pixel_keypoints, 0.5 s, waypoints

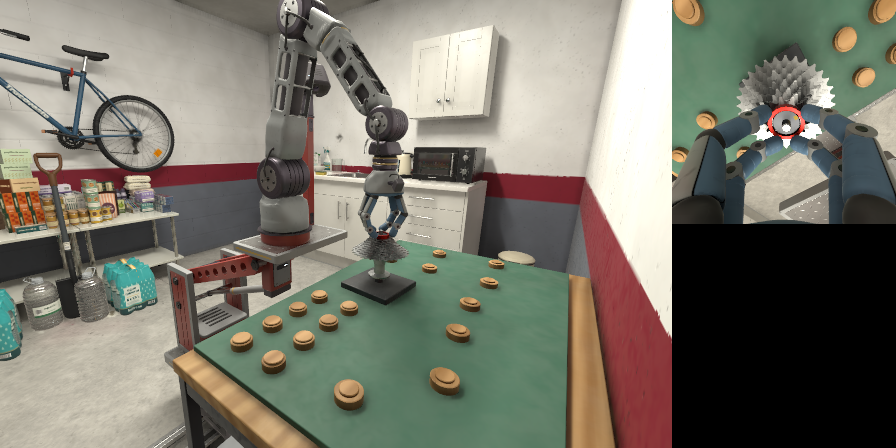R 113 16 750, -1 97 25, -96 5 -26, 30, tips 19 -20 146, 18 26 146, -18 14 143, -18 -9 143. Camera 359, 1 -97 -24

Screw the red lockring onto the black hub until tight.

R548439495555509499535513488t499497500i500502501m500503504r500492504
